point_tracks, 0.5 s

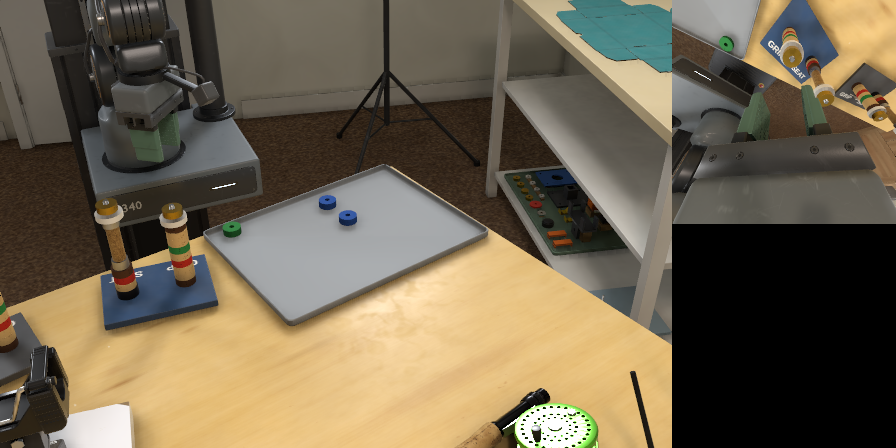R -256 -115 1076, 4 84 54, -29 53 -80, 41. Base. Camera 729, -4 -84 -55
0: (142.0, 63.7, 1.011)
1: (167.1, 134.0, 1.100)
2: (146.8, 153.1, 1.052)
base: (0.000, 0.000, 0.000)

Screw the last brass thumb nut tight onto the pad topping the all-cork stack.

0: (137.7, 44.2, 1.005)
1: (163.1, 116.3, 1.095)
2: (142.6, 134.7, 1.046)
